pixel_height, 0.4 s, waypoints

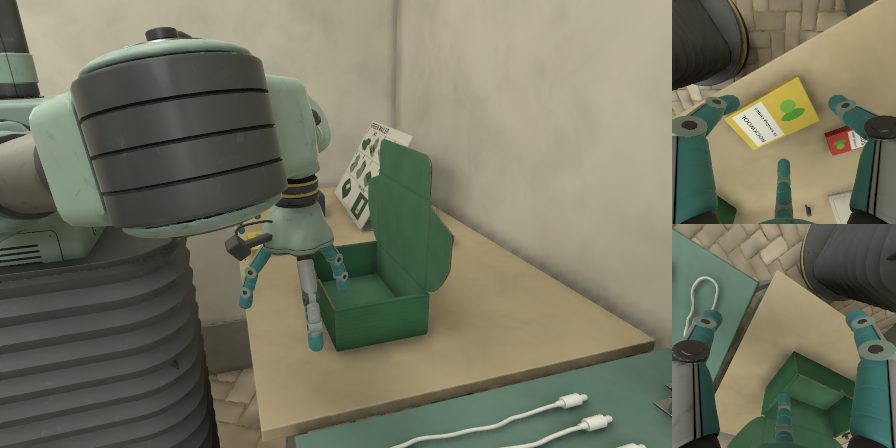R -56 300 506, 0 100 0, -28 0 96, 142, tips 0 -82 147, 71 41 147, -71 41 146. L -215 379 1081, 0 100 0, -31 0 95, 110, tips 0 63 147, 54 -32 147, -54 -32 147. Base. Camera 441, -1 34 94, 100 3 0

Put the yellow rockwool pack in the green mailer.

R301305141500500500499t500500501i500500500m500500500 L261236017500500500501t500501500i500500500m500500500 B500500500
